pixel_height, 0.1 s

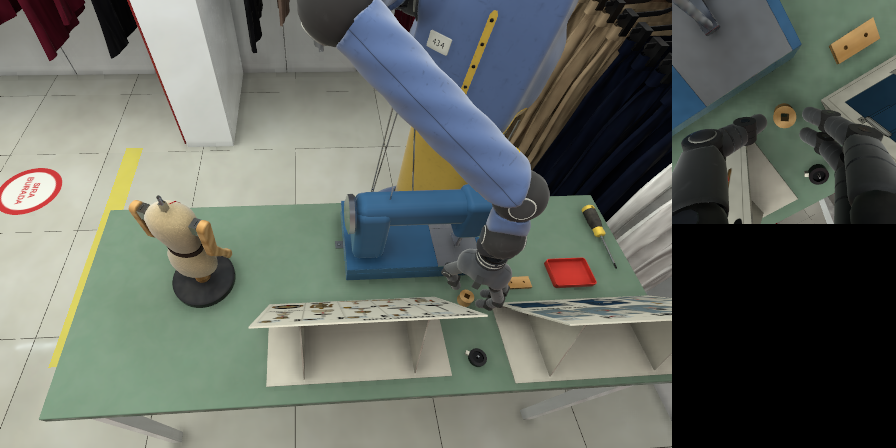R 349 844 394, 10 99 6, 85 -5 -52, 45, tips 0 -34 176, 15 33 178, -15 33 178. Base. Camera 904, 2 82 57, 100 -3 0

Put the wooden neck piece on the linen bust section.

R469290060t500501499i500500500m500500500 B500500500
